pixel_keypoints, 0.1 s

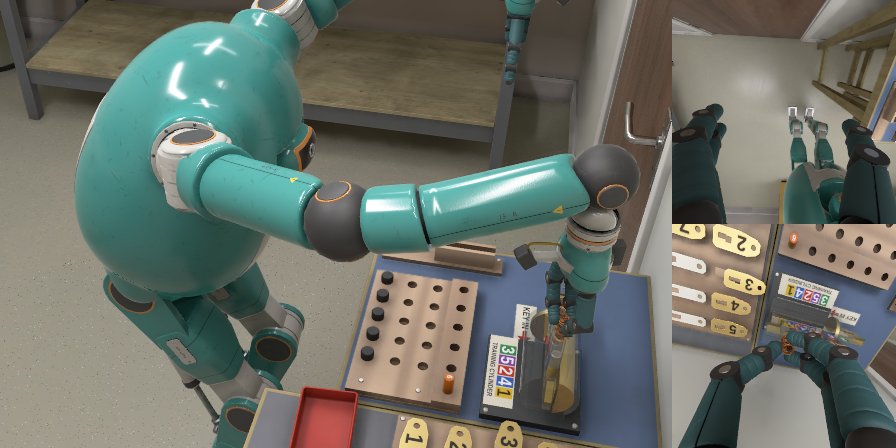R 293 123 1110, 0 74 67, -10 -67 74, 1, tips 0 -10 145, 12 11 147, -12 7 146. L 312 -299 1541, 0 76 65, -22 63 -74, 126, tips 0 75 145, 12 -74 147, -12 -74 147. Base. Camera 974, 0 -76 -65

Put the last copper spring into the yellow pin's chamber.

R745545503728653504725638501t500506497i500494498m500496498 L684152500
